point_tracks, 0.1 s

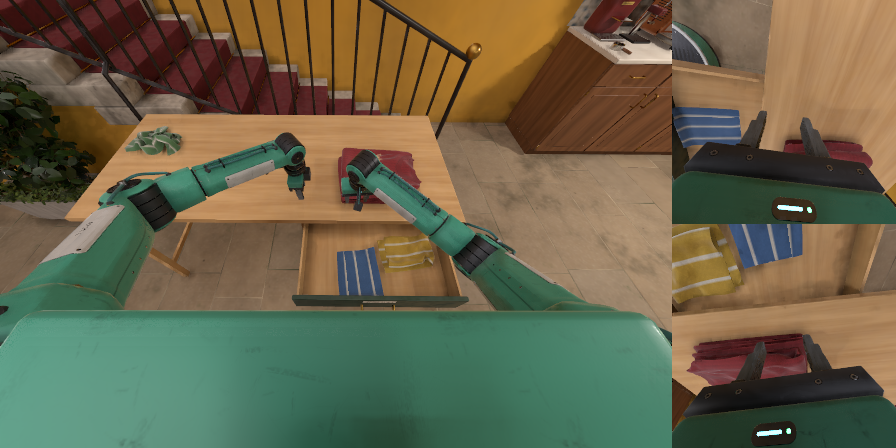R 73 -91 815, 0 32 95, -100 7 -3, 55. L -128 -126 830, 2 42 91, 1 -91 42, 50. Base. Head 0 57. Camera 1607, 0 -54 -84
0: (358.6, 181.9, 0.701)
1: (365.4, 197.4, 0.816)
2: (344.9, 198.7, 0.814)
10: (294.5, 168.1, 0.721)
11: (301.2, 181.1, 0.844)
12: (299.8, 197.1, 0.815)
base: (0.000, 0.000, 0.000)
head: (0.002, 1.001)

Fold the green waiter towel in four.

0: (356.9, 179.8, 0.705)
1: (364.2, 195.9, 0.819)
2: (343.7, 196.2, 0.819)
10: (293.3, 165.4, 0.727)
11: (299.7, 178.6, 0.850)
12: (298.4, 194.4, 0.821)
head: (0.002, 0.999)
